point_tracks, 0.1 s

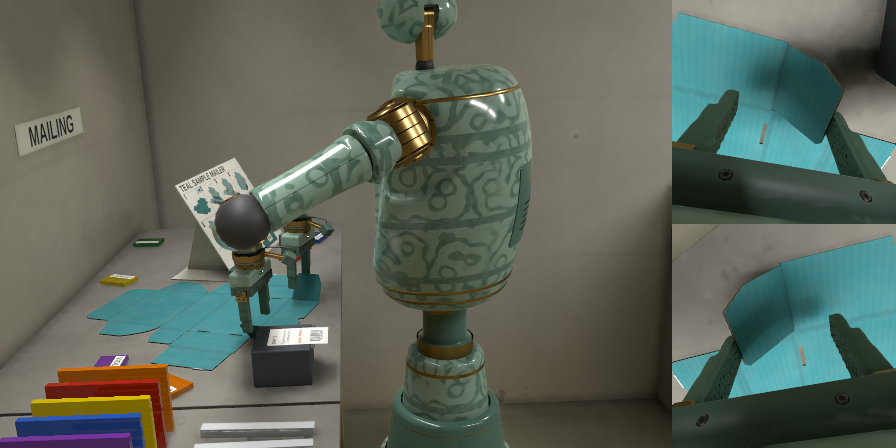R -90 134 1743, 2 98 22, -31 22 -93, 80. L -170 200 1514, 8 95 30, -31 31 -90, 80. Base. Camera 634, -5 -96 -26
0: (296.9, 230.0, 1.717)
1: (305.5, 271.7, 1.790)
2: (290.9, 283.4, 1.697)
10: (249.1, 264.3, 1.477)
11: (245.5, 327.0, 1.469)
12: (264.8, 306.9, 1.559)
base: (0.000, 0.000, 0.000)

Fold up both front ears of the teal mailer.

0: (295.0, 225.5, 1.704)
1: (301.4, 270.6, 1.761)
2: (289.5, 277.8, 1.687)
10: (250.1, 257.0, 1.483)
11: (250.5, 316.7, 1.491)
12: (265.2, 299.4, 1.560)
